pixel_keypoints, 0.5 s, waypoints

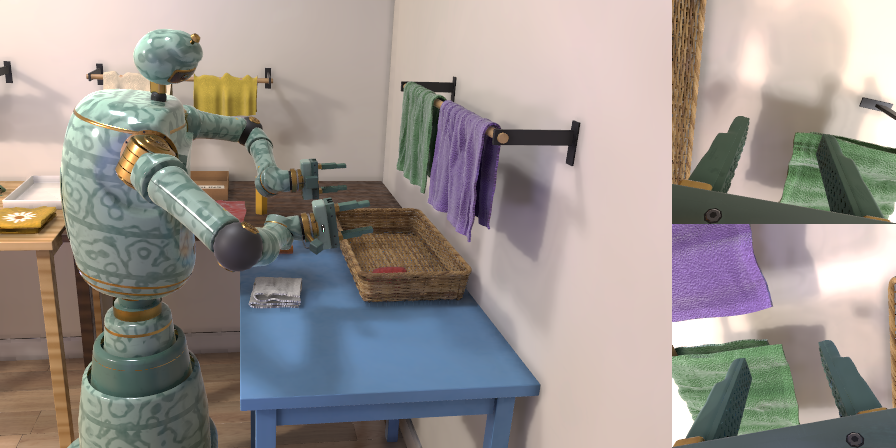R 71 -16 1508, 98 -17 10, 13 93 36, 55. L 18 -138 1868, 98 -9 15, -3 -94 -33, 55. Base. Camera 715, 4 -94 -33

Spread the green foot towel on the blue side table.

R479501500 L466438503505409499508446500 B500500500
